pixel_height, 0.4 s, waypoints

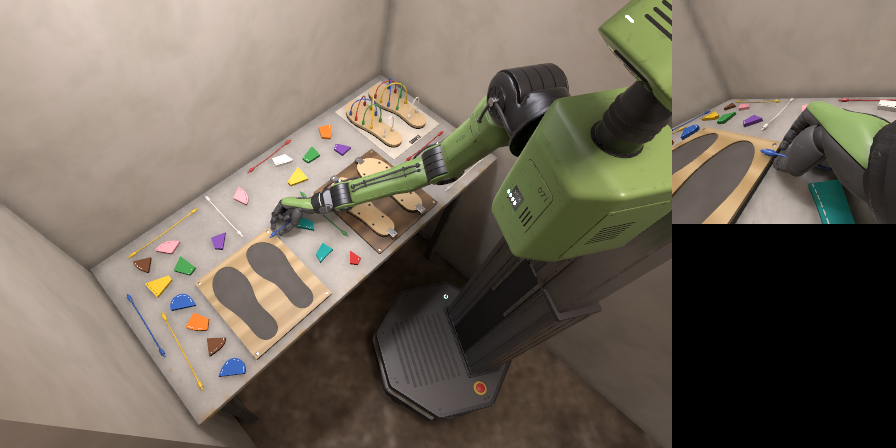R -161 1085 597, -53 67 -51, -78 -14 61, 5, tips 15 32 125, 16 61 125, 7 44 74, -10 40 66. Base. Camera 1105, 1 87 49, 100 -1 0

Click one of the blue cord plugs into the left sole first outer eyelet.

R277228020500500500499t500500500i500500500m500500500r500500500 B500500500
